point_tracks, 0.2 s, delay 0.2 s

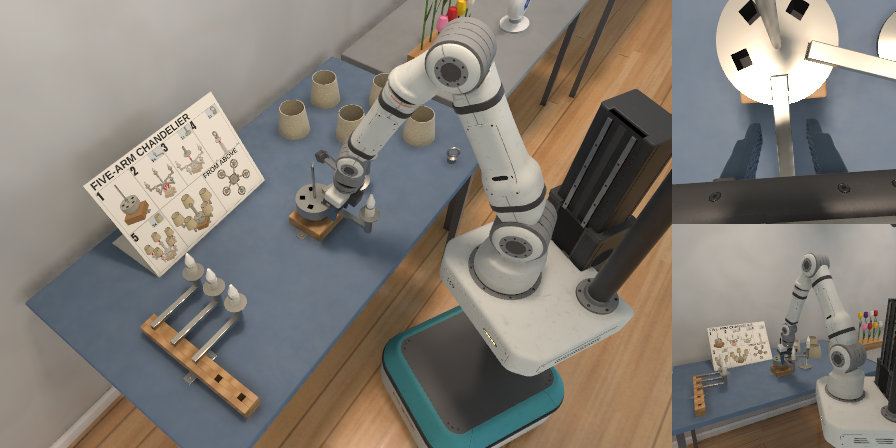R 7 -37 1352, -15 49 86, 60 -64 48, 41. Base. Camera 1157, -2 -61 -79
0: (345.3, 182.9, 1.250)
1: (330.4, 216.3, 1.338)
2: (344.5, 201.4, 1.367)
base: (0.000, 0.000, 0.000)

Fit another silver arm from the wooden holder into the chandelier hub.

0: (345.0, 178.3, 1.238)
1: (329.8, 211.8, 1.326)
2: (344.7, 197.3, 1.355)
